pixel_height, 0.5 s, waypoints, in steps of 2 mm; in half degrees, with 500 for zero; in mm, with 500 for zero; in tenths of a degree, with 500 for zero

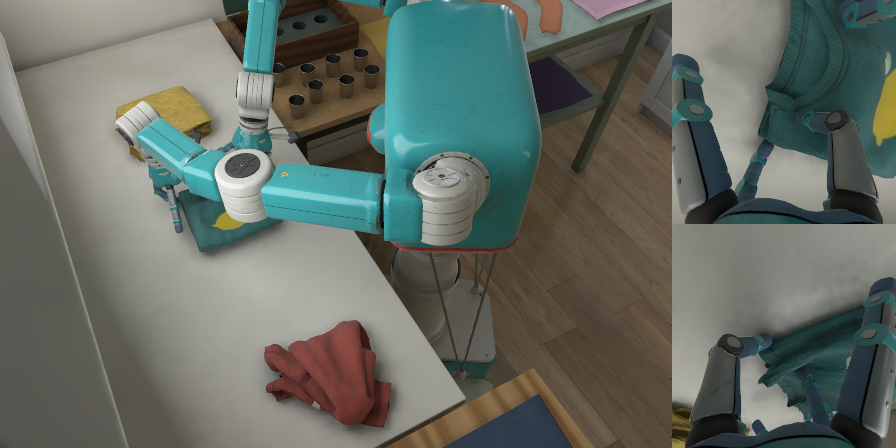R -183 1001 914, -14 98 -17, -62 -22 -76, 40, tips 0 -27 123, 96 0 108, 0 27 123, -95 0 110. L -313 999 848, 22 98 1, 98 -22 4, 40, tips 0 27 123, 96 0 108, 0 -26 123, -96 0 109. Base. Camera 1799, 1 79 61, 100 -1 0

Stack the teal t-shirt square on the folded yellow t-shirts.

R249175398500500500492t500505500i499500500m500495500r499500499 L186197399500500500493t500495500i500500500m500505500r500500500 B500500500
